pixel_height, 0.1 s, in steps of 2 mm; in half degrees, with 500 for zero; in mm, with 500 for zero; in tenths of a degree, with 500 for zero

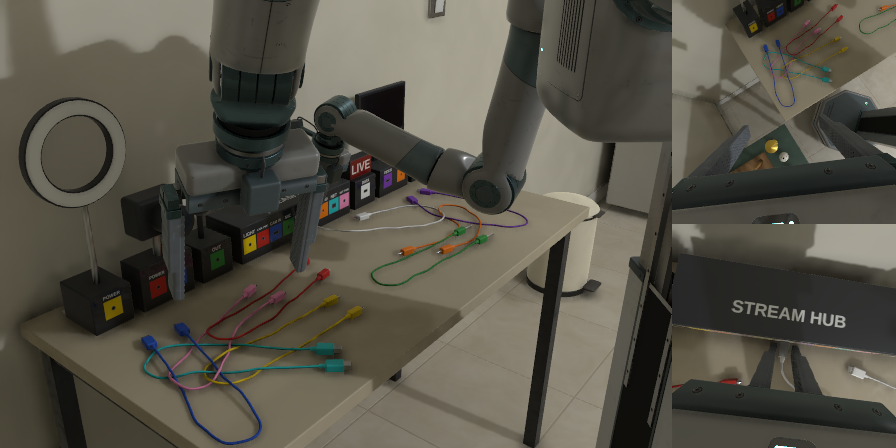R -66 610 1395, -25 95 21, 64 0 77, 27. L -106 353 662, -15 94 31, 90 0 44, 128. Base. Camera 1425, 0 41 91, 100 0 0

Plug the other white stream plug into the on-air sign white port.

R310208419500499500506 L239270536500500500500
